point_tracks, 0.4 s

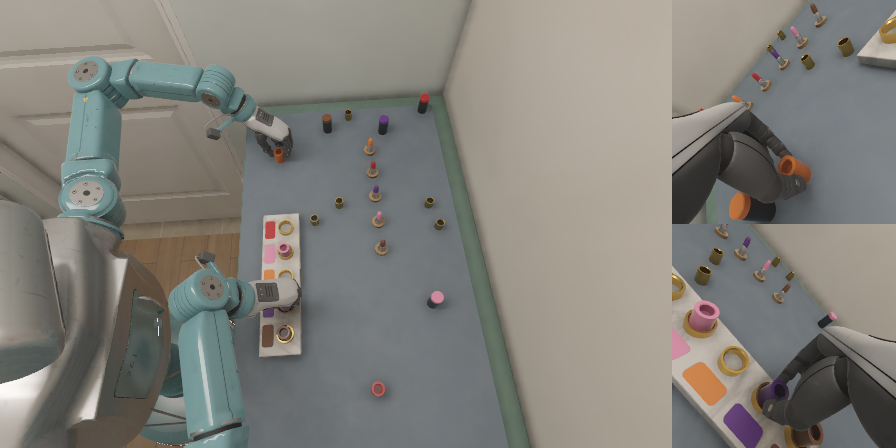R -106 159 749, 3 43 90, 97 -21 8, 11, tips 15 28 124, 15 64 125, 7 45 63. L -147 -181 937, 3 44 90, -99 -9 8, 10, tips 15 -29 125, 15 -65 126, 6 -43 74. Base. Camera 799, -3 -44 -90
0: (272.9, 284.4, 0.641)
1: (275.9, 302.7, 0.748)
2: (290.8, 299.2, 0.750)
3: (0.015, 0.028, 0.124)
4: (0.015, 0.064, 0.125)
5: (0.007, 0.045, 0.063)
10: (268.7, 119.7, 0.829)
11: (271.8, 151.6, 0.938)
12: (283.5, 152.5, 0.935)
13: (0.015, -0.029, 0.125)
14: (0.015, -0.065, 0.126)
15: (0.006, -0.043, 0.074)
base: (0.000, 0.000, 0.000)

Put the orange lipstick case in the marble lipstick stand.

0: (274.2, 284.5, 0.620)
1: (274.8, 303.8, 0.726)
2: (295.2, 299.3, 0.729)
3: (0.015, 0.020, 0.124)
4: (0.015, 0.073, 0.125)
5: (0.007, 0.044, 0.067)
10: (266.7, 118.9, 0.794)
11: (272.3, 152.3, 0.903)
12: (280.2, 152.9, 0.901)
13: (0.017, -0.045, 0.119)
14: (0.018, -0.050, 0.120)
15: (0.006, -0.043, 0.071)
